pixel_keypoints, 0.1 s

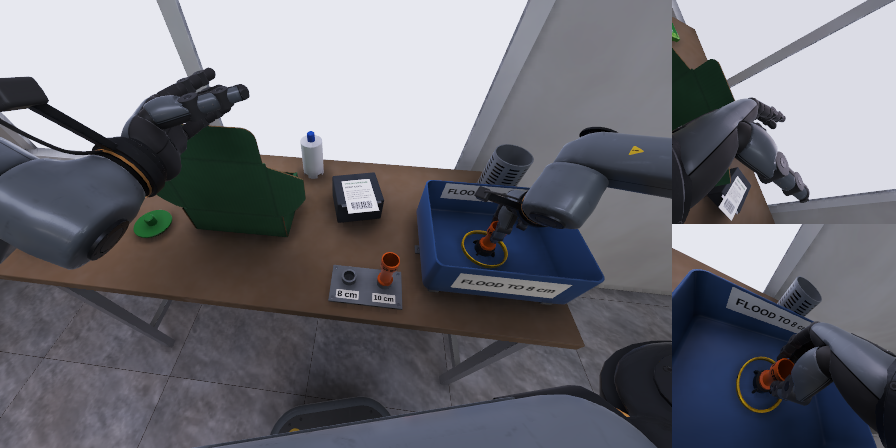R 349 12 581, 0 63 78, 54 -65 53, 29, tips 16 23 123, 25 68 125, 6 69 124, -13 40 64. L -146 -174 347, 77 -57 28, 57 45 -69, 96, tips 17 13 122, 29 -106 123, 6 -107 125, -18 -107 121. Base. Camera 568, 0 -62 -78

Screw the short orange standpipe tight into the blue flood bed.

R691445502654511514665501489t501511497i499492498m500495498r500500497 L295363500 B500500500
